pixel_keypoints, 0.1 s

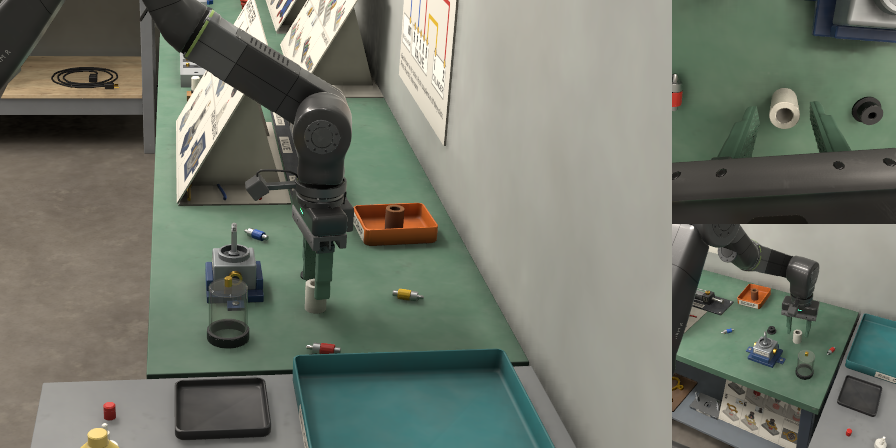R -27 78 1553, -5 91 41, -28 -41 87, 50. Base. Camera 752, 4 -91 -41

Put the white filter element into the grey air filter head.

R482477504485613504473578504 B500500500
